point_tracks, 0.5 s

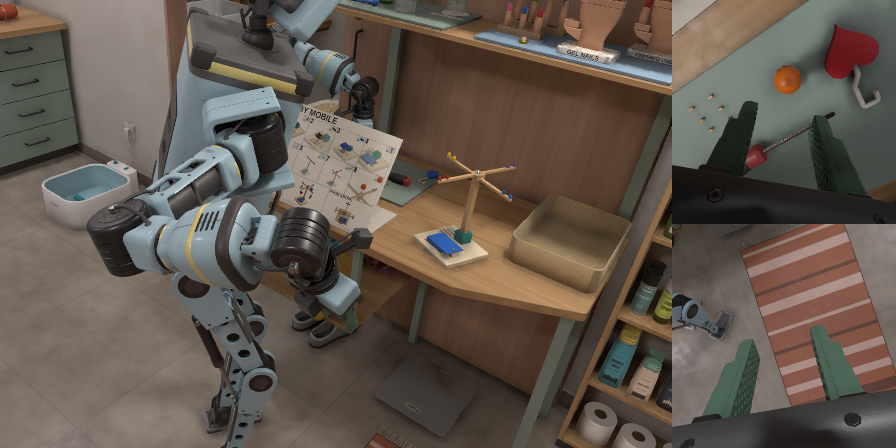R 5 147 929, 25 59 77, 73 41 -55, 42. L 77 -241 1907, -7 84 53, -15 -54 83, 42. Base. Camera 900, 8 -85 -53
0: (317.7, 275.7, 0.838)
1: (323.9, 305.6, 0.947)
2: (352.3, 324.8, 0.912)
10: (361.7, 115.4, 1.843)
11: (356.7, 145.7, 1.932)
12: (360.0, 153.9, 1.881)
base: (0.000, 0.000, 0.000)

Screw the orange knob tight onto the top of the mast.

0: (317.7, 275.8, 0.838)
1: (323.9, 305.6, 0.947)
2: (352.2, 324.9, 0.912)
10: (360.8, 117.2, 1.848)
11: (355.1, 147.4, 1.937)
12: (358.4, 155.5, 1.886)
